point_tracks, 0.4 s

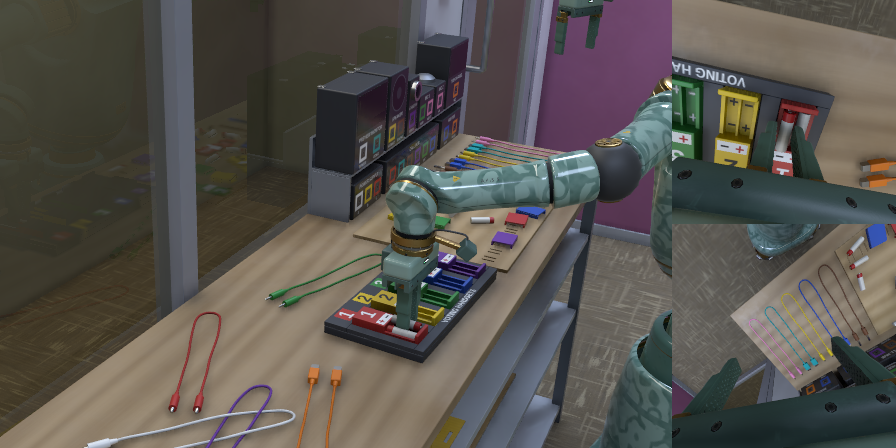R 556 -414 2106, -4 92 40, -76 23 -61, 110. L 113 148 1441, -3 92 40, -48 34 -81, 19. Base. Camera 1555, 4 -91 -40
0: (581.9, -7.6, 2.058)
1: (590.6, 41.9, 2.145)
2: (557.1, 48.1, 2.066)
10: (411.3, 248.0, 1.394)
11: (401.1, 321.4, 1.426)
12: (411.3, 311.2, 1.457)
base: (0.000, 0.000, 0.000)

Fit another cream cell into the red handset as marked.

0: (581.8, -7.5, 2.058)
1: (590.5, 41.9, 2.145)
2: (557.1, 48.2, 2.066)
10: (409.5, 243.9, 1.378)
11: (399.2, 318.2, 1.411)
12: (409.5, 307.9, 1.442)
base: (0.000, 0.000, 0.001)
